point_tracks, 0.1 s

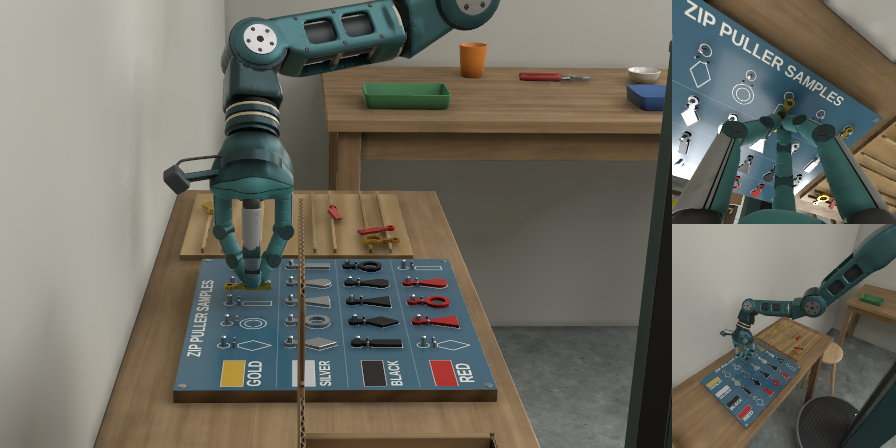R -93 52 1226, -2 94 33, -4 -33 94, 1, tips 0 -12 153, 6 3 154, -6 3 154. Base. Camera 1302, 2 -95 -33
0: (251.3, 166.5, 1.186)
1: (252.0, 272.4, 1.216)
2: (252.6, 265.7, 1.236)
3: (0.000, -0.012, 0.153)
4: (0.006, 0.003, 0.154)
5: (-0.006, 0.003, 0.154)
base: (0.000, 0.000, 0.000)

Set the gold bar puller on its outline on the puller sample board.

0: (251.4, 166.2, 1.187)
1: (251.9, 272.1, 1.217)
2: (252.6, 265.6, 1.236)
3: (0.000, -0.002, 0.148)
4: (-0.008, -0.004, 0.145)
5: (0.008, -0.004, 0.145)
